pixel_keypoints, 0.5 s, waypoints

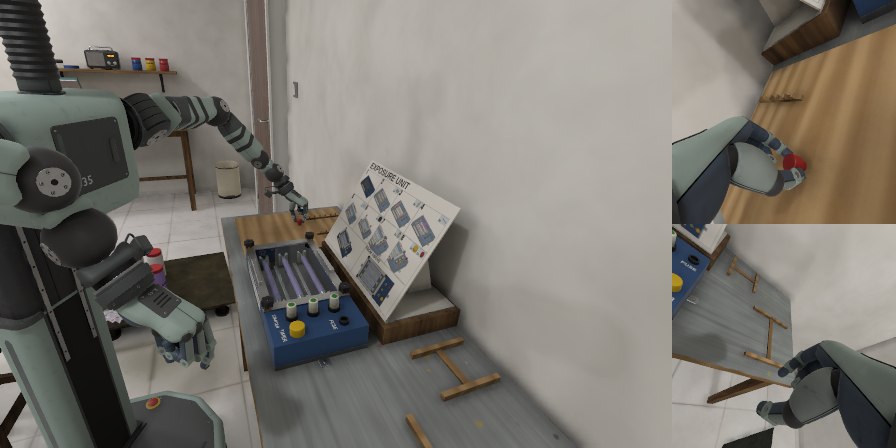R -199 180 463, -4 91 41, 98 11 -15, 23, tips 13 15 105, 13 64 106, 6 37 63, -8 34 55. L -142 -16 1334, -3 91 42, -99 -10 13, 7, tips 13 -26 105, 13 -54 105, 5 -36 60, -8 -34 54. Base. Camera 1376, 4 -91 -42

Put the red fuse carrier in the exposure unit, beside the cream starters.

R337587500335694501367702499t500500500i500500500m500500500r500500499 L462437491460482491464483492t502485496i502514496m500500496r500500497 B500500500
